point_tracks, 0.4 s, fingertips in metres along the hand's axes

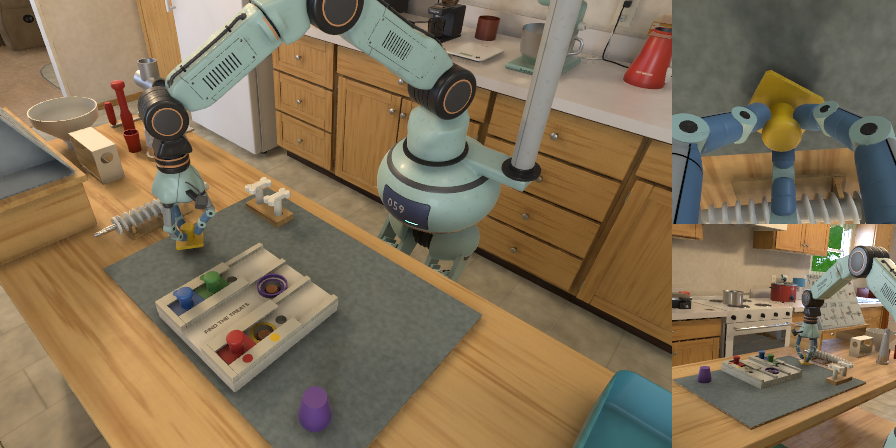R -304 12 911, -4 79 61, -97 11 -20, 20, tips 0 -20 146, 15 8 146, -15 8 146. Base. Camera 626, 3 -79 -61
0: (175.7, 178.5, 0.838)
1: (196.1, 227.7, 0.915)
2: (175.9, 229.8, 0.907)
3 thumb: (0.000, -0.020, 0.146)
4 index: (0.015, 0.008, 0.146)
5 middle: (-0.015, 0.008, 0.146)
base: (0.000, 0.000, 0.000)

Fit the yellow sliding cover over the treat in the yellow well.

0: (203.8, 177.8, 0.780)
1: (217.6, 229.5, 0.859)
2: (204.6, 232.0, 0.851)
3 thumb: (0.000, -0.019, 0.146)
4 index: (0.012, 0.007, 0.145)
5 middle: (-0.012, 0.007, 0.145)
